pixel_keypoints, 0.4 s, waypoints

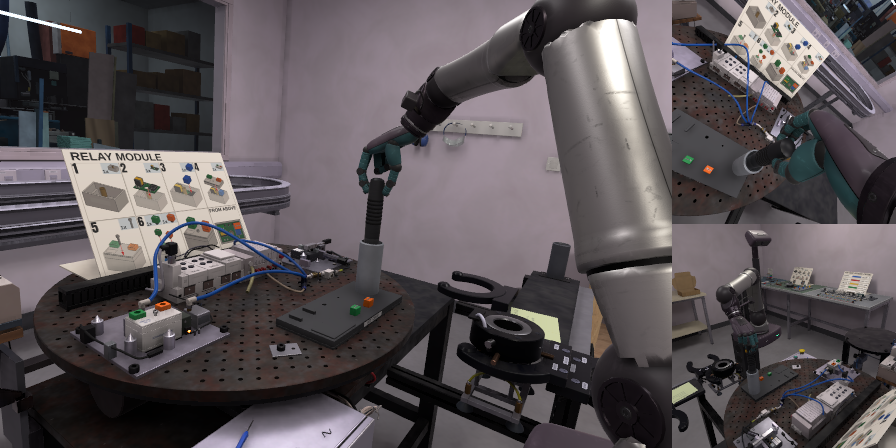R 87 -74 841, -9 97 21, -83 -19 52, 25, tips 15 27 124, 24 68 125, 5 67 125, -10 42 56, -22 41 51. Base. Camera 1237, 9 -97 -21

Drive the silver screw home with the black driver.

R551297479551389485538386475t502527490i498485496m500487495r499502499l500500500 B500500500
